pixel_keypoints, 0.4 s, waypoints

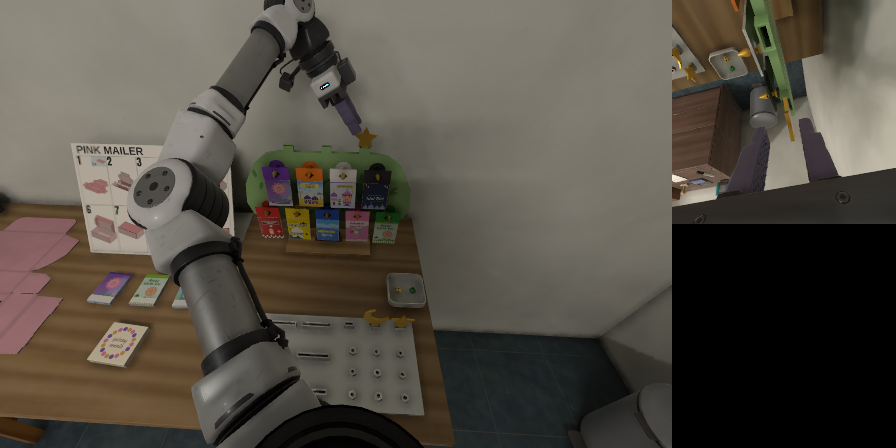R 39 -207 602, 51 64 57, 7 -69 72, 30. Base. Camera 1402, 0 -72 -69

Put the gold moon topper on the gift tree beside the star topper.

R484306438 B500500500
